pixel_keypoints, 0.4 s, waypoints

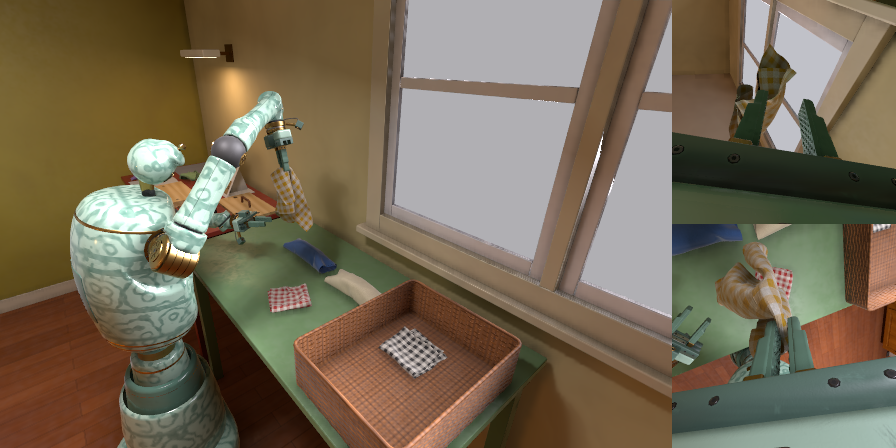R -175 -191 1233, 20 96 18, 57 4 -82, 10. L -278 -9 1426, 91 1 -42, 39 -40 83, 34. Base. Camera 819, 0 -90 -43

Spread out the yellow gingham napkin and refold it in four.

R440363500446416497449416503 L411495495441490498431499491 B500501500
